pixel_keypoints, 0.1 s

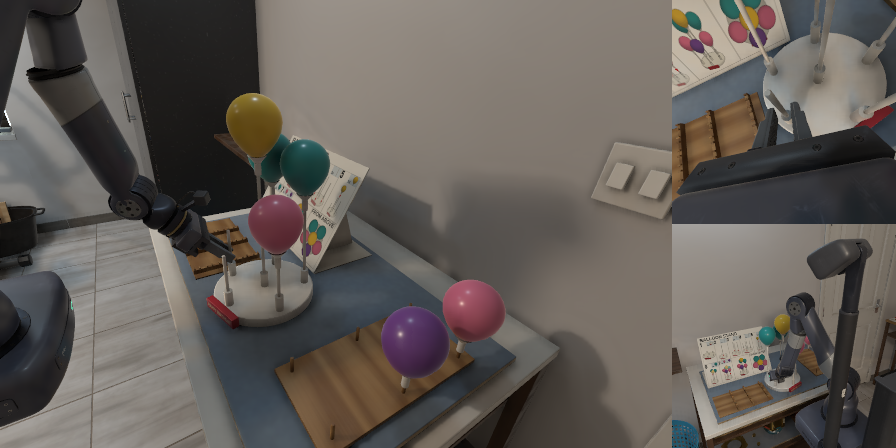R -252 68 746, 60 54 60, 42 42 -80, 22. Base. Camera 1340, 5 -89 -45

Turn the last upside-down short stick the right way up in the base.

R348502504392537503395550504 B500500500
